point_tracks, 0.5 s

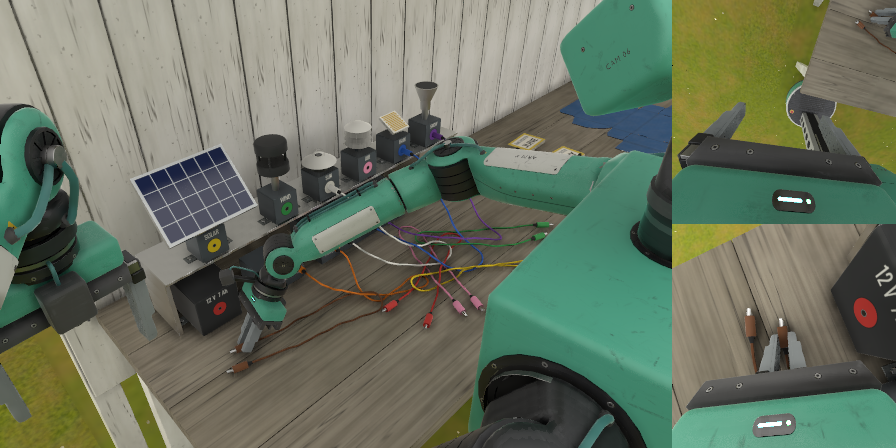R -185 243 1067, -39 87 30, -50 -47 73, 13. L -227 126 472, 4 82 57, 68 -44 58, 110. Base. Camera 814, -5 -82 -57
0: (265.3, 292.8, 1.031)
1: (248.0, 346.7, 1.055)
2: (242.0, 336.5, 1.079)
10: (36.4, 257.9, 0.404)
11: (148.9, 321.9, 0.510)
12: (10.0, 407.5, 0.434)
base: (0.000, 0.000, 0.000)

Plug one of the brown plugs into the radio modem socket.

0: (270.9, 270.5, 0.994)
1: (251.1, 324.2, 1.024)
2: (247.6, 317.9, 1.039)
10: (36.0, 257.8, 0.404)
11: (148.6, 321.8, 0.510)
12: (9.7, 407.3, 0.435)
